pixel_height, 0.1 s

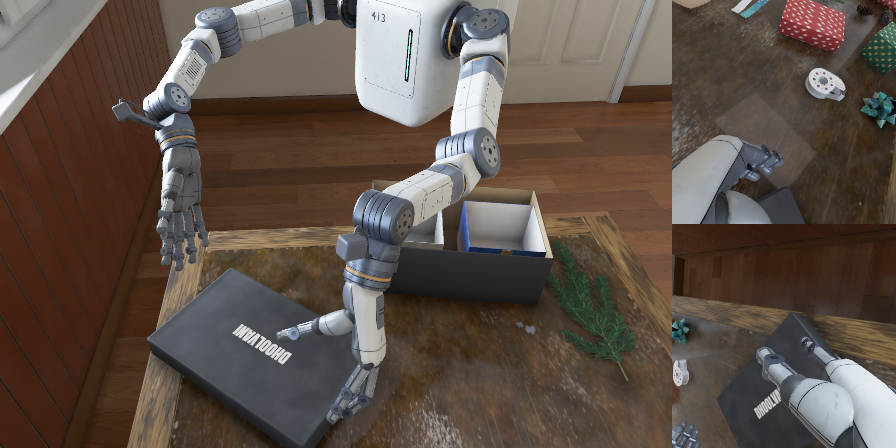R -201 543 648, 74 17 -66, -48 81 -33, 50, tips 70 86 88, 35 146 93, 5 156 99, -23 146 96, -48 120 87. L -34 590 395, -75 64 -17, -57 -49 66, 96, tips 15 12 123, 21 -106 124, 4 -107 125, -13 -107 122, -28 -104 102. Camera 732, 0 65 76, 100 0 0

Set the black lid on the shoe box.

R208219189500500500499t498502499i500500500m500501498r500501498l499504495 L311372143501501502500m500500500
